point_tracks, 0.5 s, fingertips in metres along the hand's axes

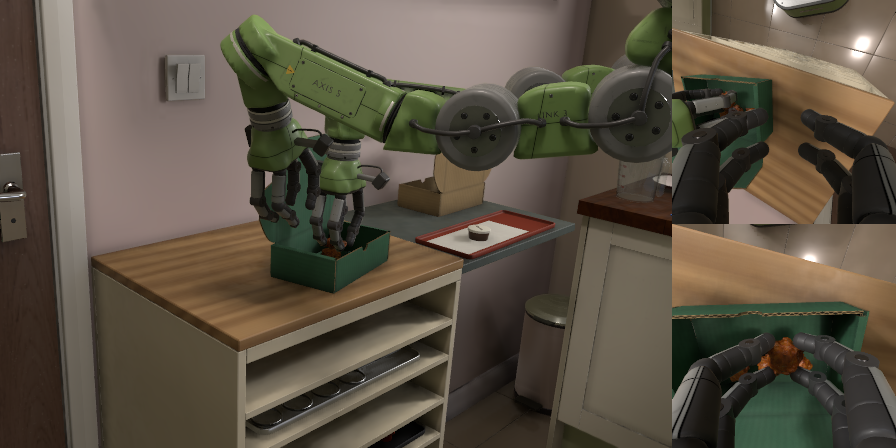R 0 27 1237, -7 95 30, -50 23 -83, 16, tips 19 -15 146, 18 17 146, -18 13 146, -18 -16 146. L -67 -24 1058, 14 80 59, -49 57 -66, 29, tips 18 23 147, 18 -23 146, -18 -22 146, -18 23 146. Base. Camera 1327, 5 -96 -29
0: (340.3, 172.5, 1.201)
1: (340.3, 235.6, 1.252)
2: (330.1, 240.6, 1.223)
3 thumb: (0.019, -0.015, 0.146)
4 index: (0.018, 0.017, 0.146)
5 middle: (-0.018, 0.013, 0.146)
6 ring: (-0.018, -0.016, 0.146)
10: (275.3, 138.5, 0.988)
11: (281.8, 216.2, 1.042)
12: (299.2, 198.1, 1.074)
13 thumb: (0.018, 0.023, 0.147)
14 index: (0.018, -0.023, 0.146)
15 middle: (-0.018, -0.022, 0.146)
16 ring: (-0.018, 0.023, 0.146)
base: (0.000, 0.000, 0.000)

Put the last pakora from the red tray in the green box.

0: (339.3, 199.5, 1.215)
1: (337.0, 261.8, 1.261)
2: (331.1, 265.0, 1.243)
3 thumb: (0.019, -0.010, 0.144)
4 index: (0.018, 0.008, 0.143)
5 middle: (-0.018, 0.004, 0.143)
6 ring: (-0.018, -0.007, 0.143)
10: (275.3, 138.5, 0.988)
11: (281.9, 216.2, 1.042)
12: (299.3, 198.1, 1.075)
